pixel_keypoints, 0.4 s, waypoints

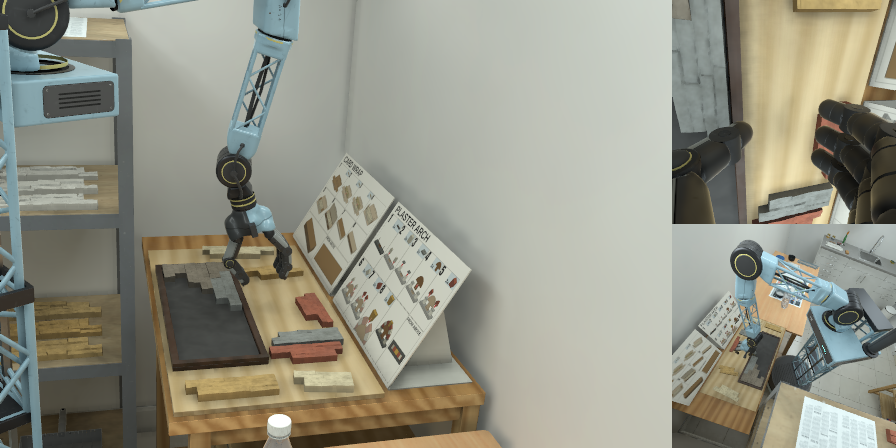R -179 115 1913, 19 89 42, 94 -29 19, 66, tips 0 -45 175, 30 44 178, 0 44 178, -30 43 178. Camera 870, 8 -94 -34

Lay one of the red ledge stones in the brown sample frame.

R481528495458599487495595494t500500501i500500500r500500500
